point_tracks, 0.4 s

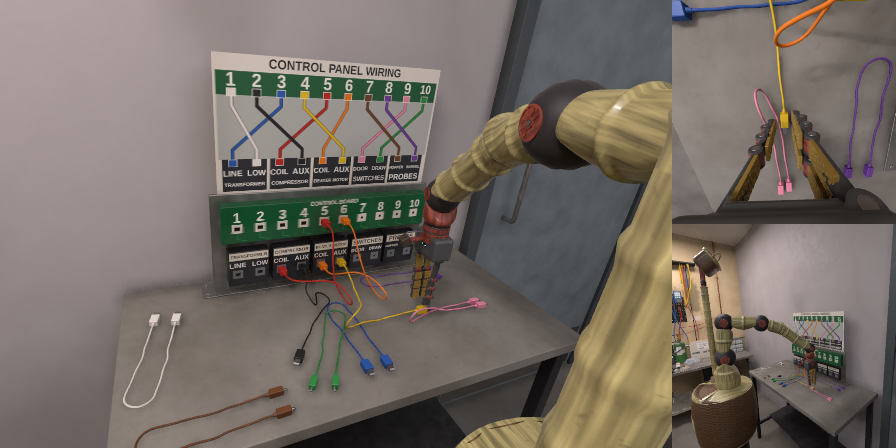R 228 183 1008, -7 90 42, -33 -42 85, 25. Base. Camera 612, 8 -91 -40
0: (430.2, 253.0, 0.957)
1: (426.7, 297.9, 0.989)
2: (417.9, 288.1, 1.027)
base: (0.000, 0.000, 0.000)

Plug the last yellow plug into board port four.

0: (429.1, 254.7, 0.961)
1: (426.1, 299.4, 0.992)
2: (417.3, 289.7, 1.030)
